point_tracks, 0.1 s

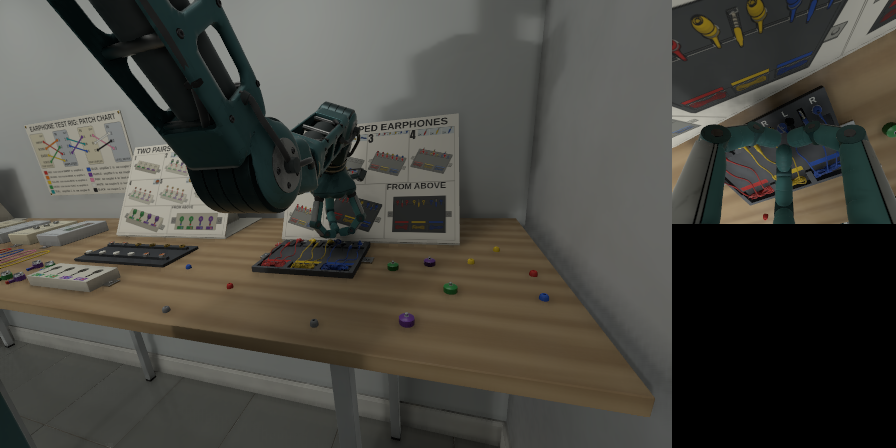R 3 26 661, 9 95 30, 24 27 -93, 9, tips 0 -13 136, 11 7 136, -11 7 137. Base. Camera 255, -10 -95 -30
0: (331.2, 180.9, 0.625)
1: (334.8, 232.9, 0.674)
2: (338.0, 237.0, 0.647)
3: (0.000, -0.013, 0.136)
4: (0.011, 0.007, 0.136)
5: (-0.011, 0.007, 0.137)
base: (0.000, 0.000, 0.000)

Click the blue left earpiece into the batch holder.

0: (327.1, 178.9, 0.617)
1: (331.2, 231.9, 0.665)
2: (333.9, 235.5, 0.641)
3: (0.000, -0.011, 0.135)
4: (0.007, 0.005, 0.134)
5: (-0.008, 0.005, 0.134)
